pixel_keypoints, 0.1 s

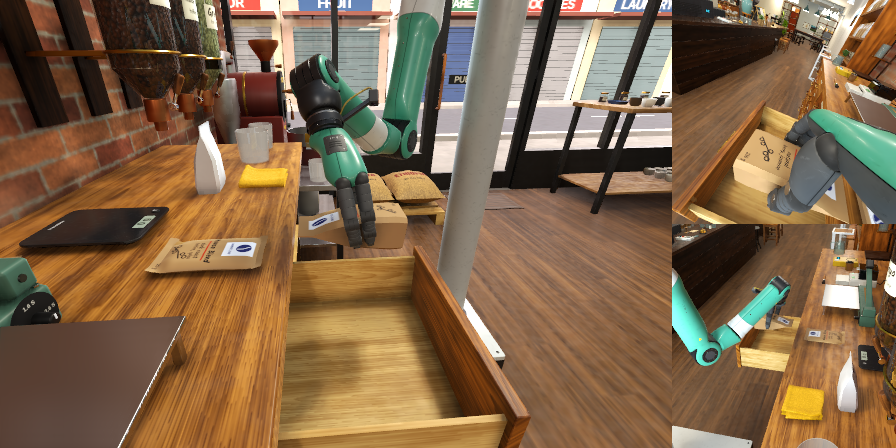R 43 -1 558, 23 86 46, 7 46 -89, 72, tips 21 12 154, 29 103 154, 6 104 155. Camera 1182, -1 -90 -44

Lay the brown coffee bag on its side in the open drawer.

R511445510528518493536550516t500516499i500490499m500494500
